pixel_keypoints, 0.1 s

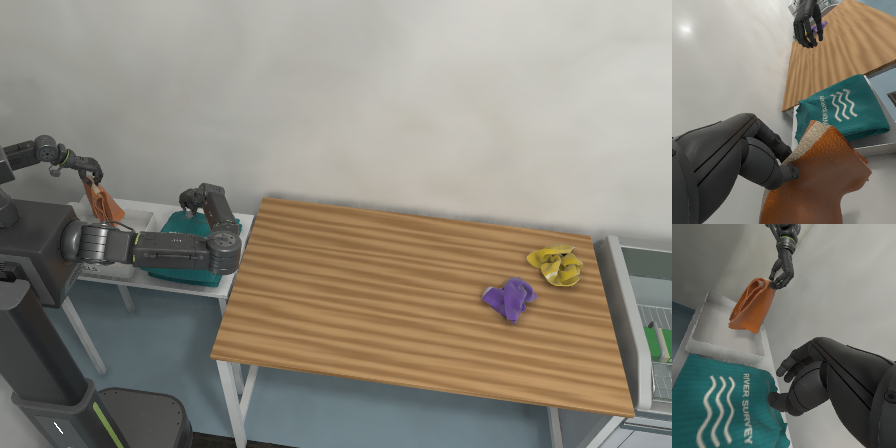R -497 -44 1879, -19 57 80, -71 -64 29, 22, tips 13 22 104, 18 57 105, 3 57 105, -10 57 102, -24 59 92. L -837 -144 1934, 1 67 74, -93 29 -24, 3, tips 13 -24 105, 18 -40 105, 7 -41 105, -10 -40 103, -23 -40 92. Base. Camera 1651, 3 -69 -72

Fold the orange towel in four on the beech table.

R352446500358486499348472501t500500500i500500500m500501500l500501500 L244395504254434505258433504t505465484i497517490m498509496r500501499l500500500 B500500500
